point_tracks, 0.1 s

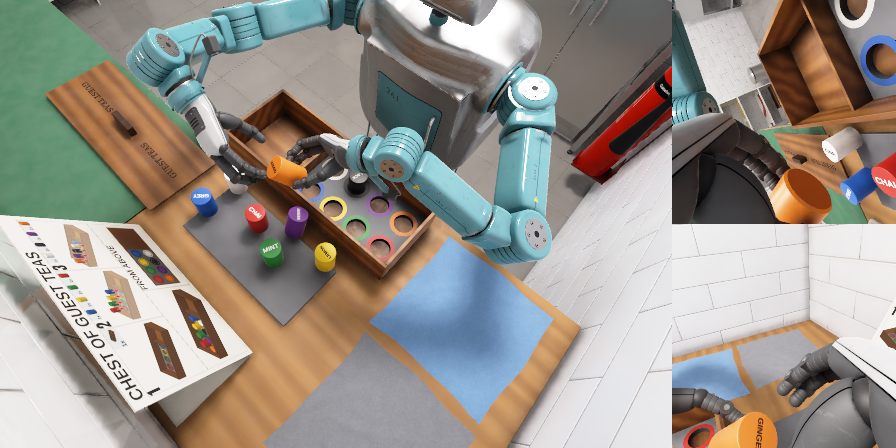R -142 -124 691, 69 28 67, 5 90 -43, 65, tips 15 7 125, 21 87 125, 4 87 125. L -79 -101 747, -85 45 28, 23 79 -57, 41, tips 15 -18 124, 20 -74 125, 5 -74 125. Base. Camera 844, 3 -43 -90
0: (195.9, 124.9, 0.610)
1: (258.1, 136.0, 0.709)
2: (256.4, 174.6, 0.672)
3: (0.015, 0.007, 0.125)
4: (0.021, 0.087, 0.125)
5: (0.004, 0.087, 0.125)
10: (347.2, 140.5, 0.714)
11: (297.8, 182.9, 0.730)
12: (292.5, 161.1, 0.764)
13: (0.015, -0.018, 0.124)
14: (0.020, -0.074, 0.125)
15: (0.005, -0.074, 0.125)
base: (0.000, 0.000, 0.000)

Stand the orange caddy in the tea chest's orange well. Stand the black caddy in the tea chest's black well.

0: (198.1, 128.9, 0.615)
1: (260.3, 138.2, 0.713)
2: (258.7, 177.0, 0.677)
3: (0.015, 0.007, 0.124)
4: (0.021, 0.086, 0.125)
10: (347.3, 140.6, 0.713)
11: (297.2, 180.2, 0.733)
12: (293.2, 163.6, 0.760)
13: (0.016, -0.034, 0.121)
14: (0.019, -0.063, 0.123)
15: (0.005, -0.068, 0.123)
